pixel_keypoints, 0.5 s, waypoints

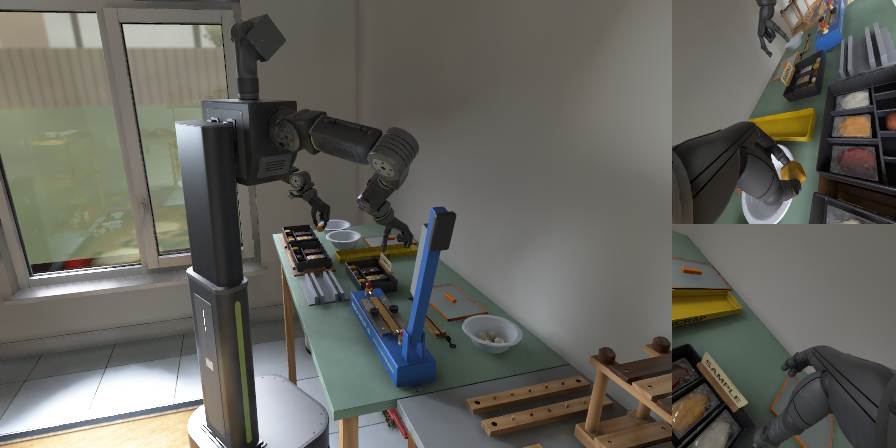R 191 73 1370, 2 95 32, 91 -15 39, 75, tips 13 -4 105, 20 83 106, 6 83 105, -9 34 55, -18 33 50. L -61 7 1702, 2 95 32, -87 -14 47, 10, tips 13 -22 104, 13 -54 106, 5 -37 58, -9 -34 52, -18 -33 47. Base. Camera 652, -2 -95 -32

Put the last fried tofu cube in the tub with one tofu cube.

R559479500546536502569529499t500500500i500500500m500500500r500500499l500500500 L466474417467519419468522417t500496500i501504499m500500501r500500500l500500501 B500500500
